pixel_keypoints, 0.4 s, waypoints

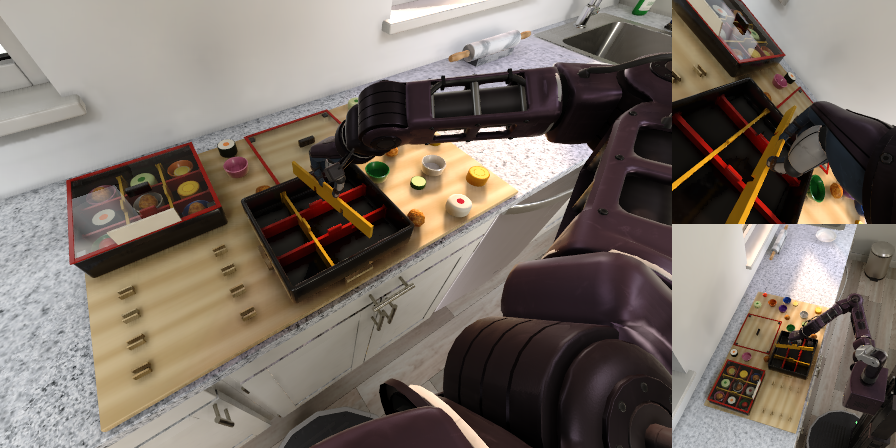R -14 -69 534, 1 62 79, -67 -58 46, 15, tips 13 19 105, 12 57 105, 6 38 53, -8 36 47, -18 35 43. Base. Camera 1419, 0 -62 -79

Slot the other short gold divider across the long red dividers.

R507353539509443538503433527t501512497i503488497m500500500r500500500l500500500 B500500500
